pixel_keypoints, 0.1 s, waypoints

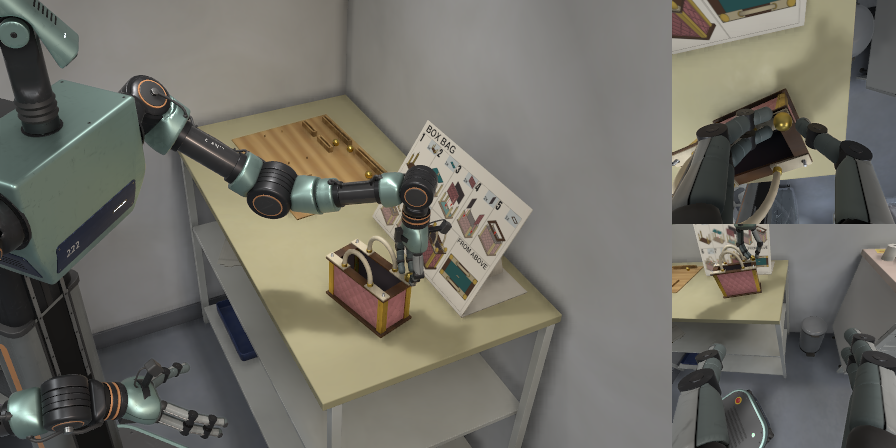R -237 298 1286, 73 12 67, 52 54 -66, 126, tips 0 -75 146, 12 74 147, -12 74 147. L 164 109 1652, -2 78 62, 23 61 -76, 25, tips 0 21 145, 12 -21 146, -12 -21 146. Base. Camera 1251, 1 -78 -62

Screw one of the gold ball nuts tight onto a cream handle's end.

R300760500 L576510500575581502569565498t500496500i500504500m500504500 B500501500
